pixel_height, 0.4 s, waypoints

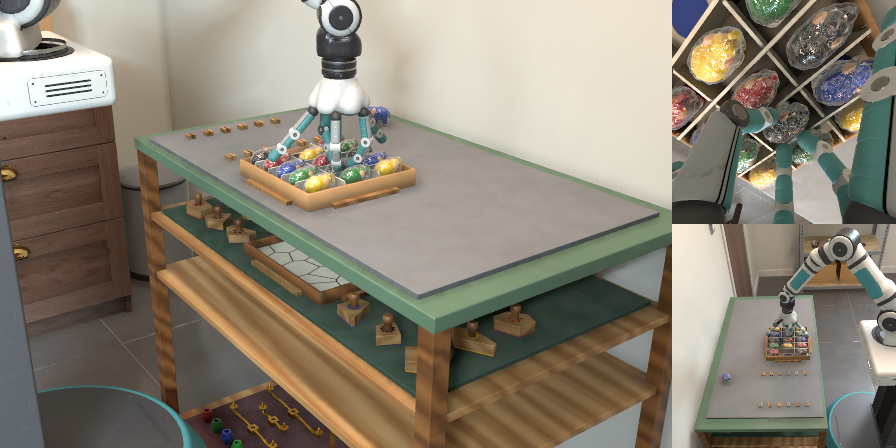R 4 459 1416, 0 100 0, 49 0 -87, 30, tips 0 -23 147, 111 -36 131, 13 19 147, -14 19 146, -111 -37 131. Base. Camera 522, 0 38 92, 100 0 0

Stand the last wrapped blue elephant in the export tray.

R338154070500500500502t500499500i502500498m501501500r500500501l499500499 B500500500
